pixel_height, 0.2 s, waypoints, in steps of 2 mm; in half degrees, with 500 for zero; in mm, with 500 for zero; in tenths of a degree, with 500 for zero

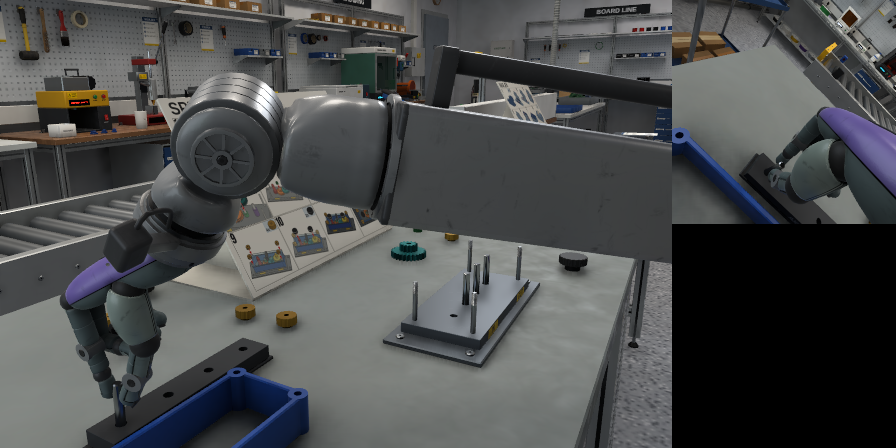R -177 234 398, 0 100 0, -92 0 40, 0, tips 16 40 123, 16 60 122, 7 37 87, -8 31 78, -18 32 70. Base. Camera 1137, -1 25 97, 100 2 0

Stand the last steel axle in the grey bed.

R120385451t500507497i500496499m500499500r499500499l500500500 B500500500
